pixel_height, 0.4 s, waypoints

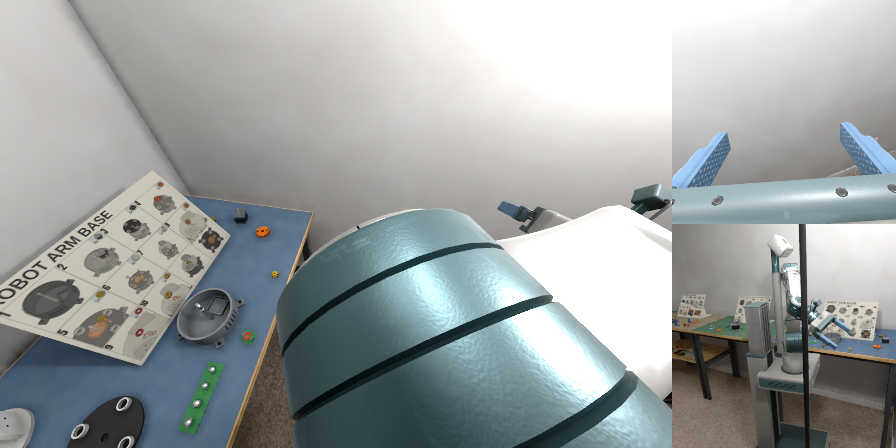R 397 331 307, 23 50 84, 89 25 -39, 110. Base. Head 2 48. Camera 644, 0 74 67, 100 0 0

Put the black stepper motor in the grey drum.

R532220313 B576500501 E500499
